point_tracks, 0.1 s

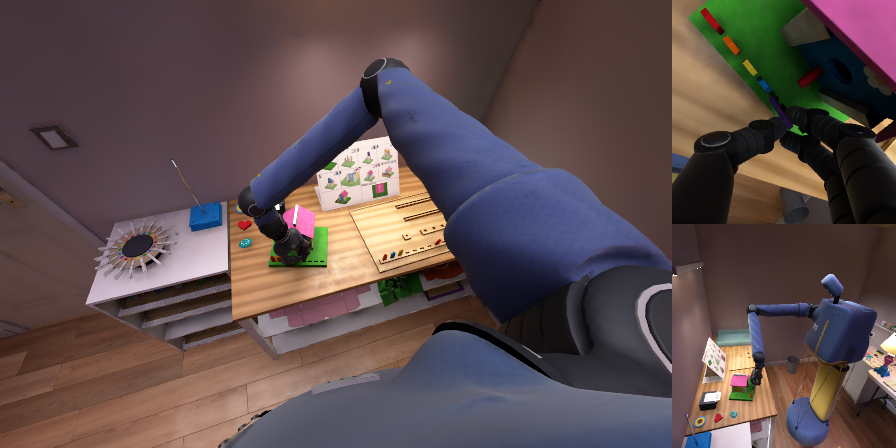R -142 127 961, 20 48 85, 63 -73 27, 0, tips 0 -8 176, 15 11 178, -15 6 176. Base. Head -22 50. Camera 904, 0 -64 -77
0: (287.7, 242.7, 0.858)
1: (297.1, 257.4, 0.958)
2: (300.5, 253.5, 0.964)
3: (0.000, -0.008, 0.176)
4: (0.015, 0.011, 0.178)
5: (-0.015, 0.006, 0.176)
base: (0.000, 0.000, 0.000)
head: (-0.382, 0.872)

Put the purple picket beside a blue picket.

0: (287.3, 243.7, 0.863)
1: (297.0, 257.6, 0.964)
2: (300.3, 253.6, 0.969)
3: (0.000, -0.002, 0.173)
4: (0.015, 0.003, 0.175)
5: (-0.015, 0.005, 0.176)
